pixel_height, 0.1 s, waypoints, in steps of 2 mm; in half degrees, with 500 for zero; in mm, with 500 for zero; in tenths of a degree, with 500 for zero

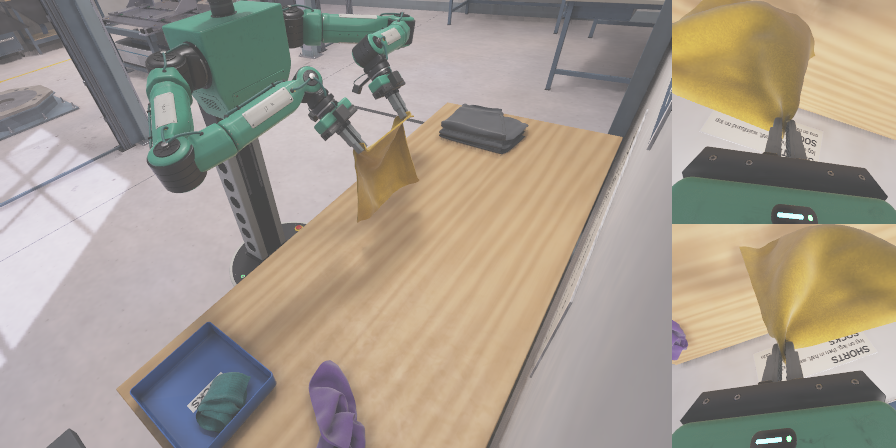R 13 504 861, 61 73 -31, 61 -18 77, 7. L 150 504 1030, 45 73 -52, 61 17 77, 7. Base. Camera 1646, -7 67 74, 99 10 0

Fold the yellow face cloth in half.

R362152570486504482501 L406117570486496482501 B500501500
